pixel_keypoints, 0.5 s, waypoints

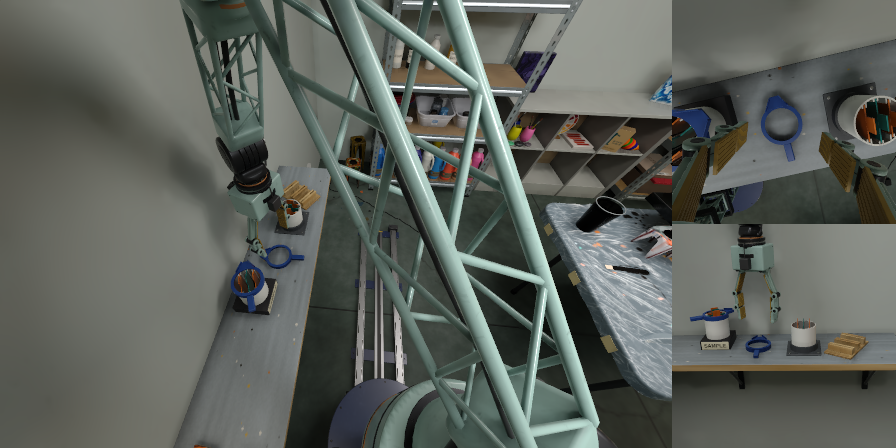R -208 42 832, 0 62 79, 45 -70 55, 116. Camera 802, 0 -62 -78

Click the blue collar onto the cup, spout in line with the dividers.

R432506564435563554443514559
